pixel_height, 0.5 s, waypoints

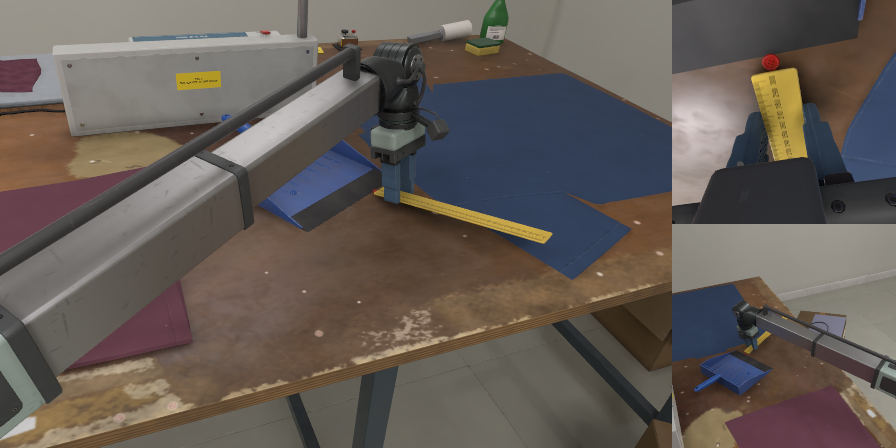R 143 498 825, 13 99 -11, 64 0 77, 33. Camera 522, 4 57 82, 100 -6 0

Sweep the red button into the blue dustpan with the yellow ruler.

R394190020500500500467
